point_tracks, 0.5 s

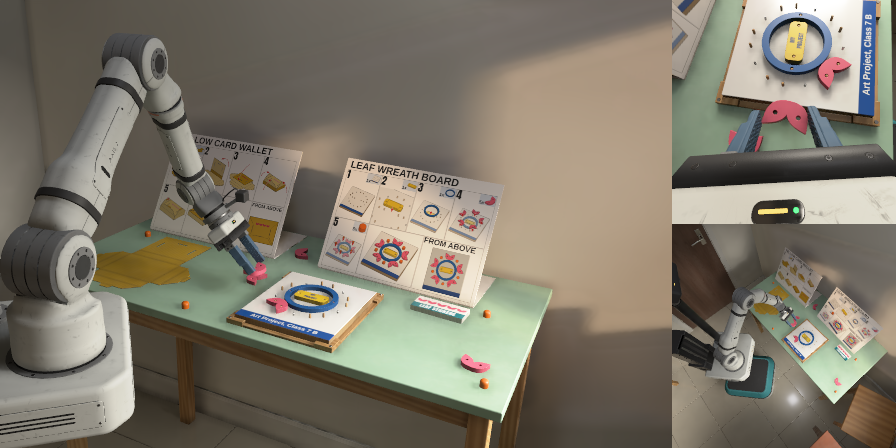R -192 92 1537, 59 80 14, -22 33 -92, 56. Camera 1488, 4 -94 -35
0: (221.8, 221.4, 1.520)
1: (258.5, 256.2, 1.572)
2: (247.5, 268.7, 1.502)

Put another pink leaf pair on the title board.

0: (255.7, 228.2, 1.544)
1: (290.4, 265.9, 1.576)
2: (276.5, 276.1, 1.518)
